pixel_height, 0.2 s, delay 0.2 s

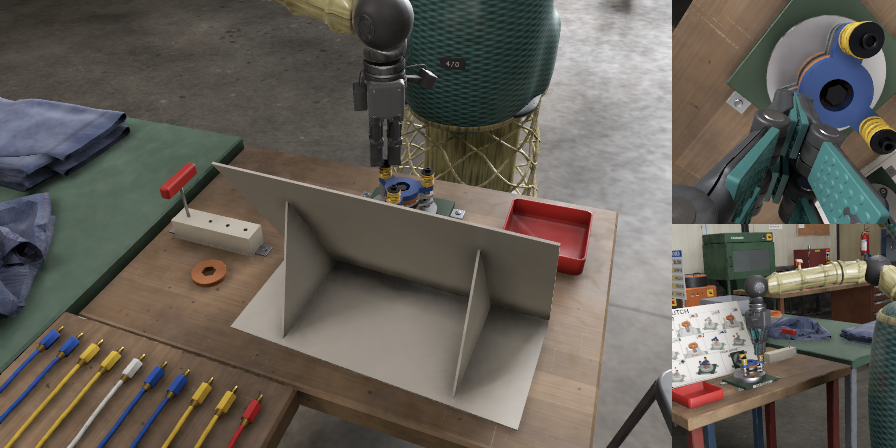R 47 540 859, 0 100 0, 2 0 -100, 0. Camera 658, -4 62 78, 100 7 0

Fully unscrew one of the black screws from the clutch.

R385155117500403499501
